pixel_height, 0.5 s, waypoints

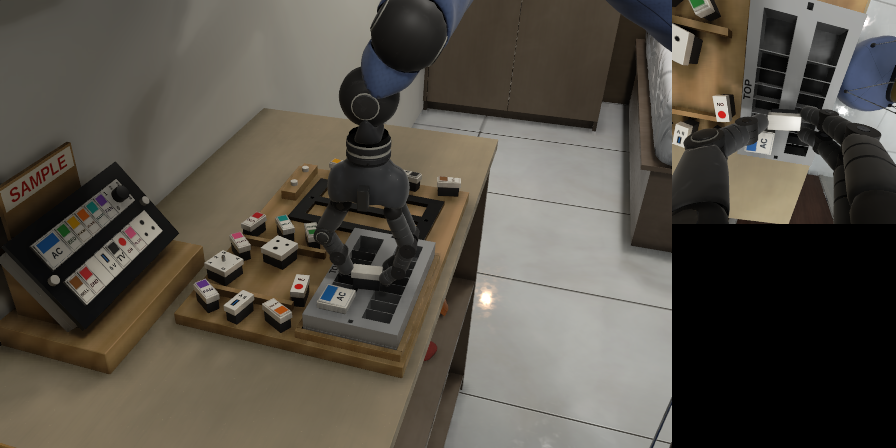R 40 596 824, 0 100 0, 98 0 -19, 40, tips 0 -32 176, 15 31 178, -15 30 178. Base. Camera 697, -1 54 84, 100 1 0

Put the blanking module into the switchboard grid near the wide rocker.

R374263112500507500485t500508498i500493499m500494499 B500501500
